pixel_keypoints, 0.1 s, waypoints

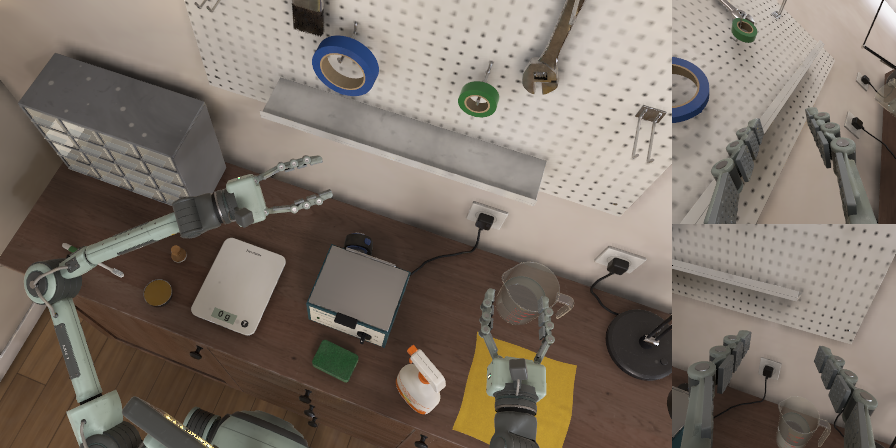R 310 135 1042, 15 -86 49, 99 14 -6, 78. L -35 -84 1121, 95 -29 6, 27 94 23, 54. Camera 1442, 0 -42 -91

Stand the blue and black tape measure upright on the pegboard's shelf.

R677717500649608500706622499 L422465533487474537481423544
